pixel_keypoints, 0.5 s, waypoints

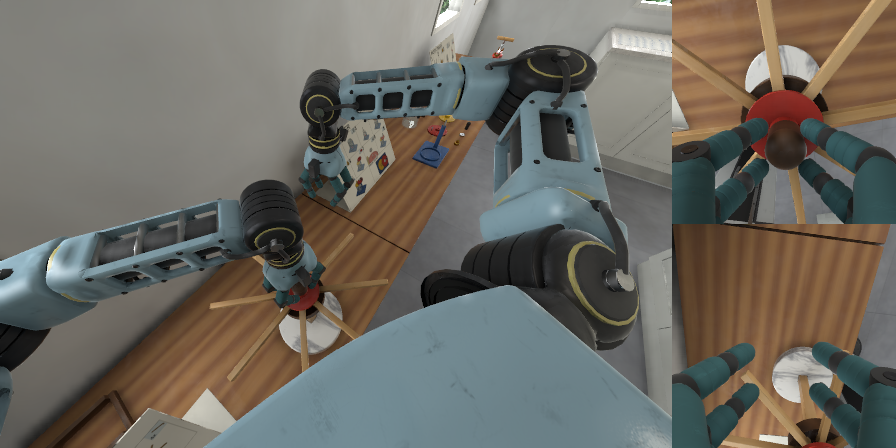R -23 -77 547, 0 58 81, 88 38 -27, 42, tips 18 -29 131, 19 29 131, -19 29 131, -19 -29 131. L -76 120 446, 0 58 81, 72 -56 40, 24, tips 18 20 131, 19 -20 131, -19 -20 131, -19 20 131. Base. Camera 741, 0 -58 -81

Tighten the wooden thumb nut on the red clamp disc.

R488390500478444502502459498t500499500i500500500m500500500r500500500 L451547503458572511465605491t500501500i500500500m500499500r500500500 B500500500
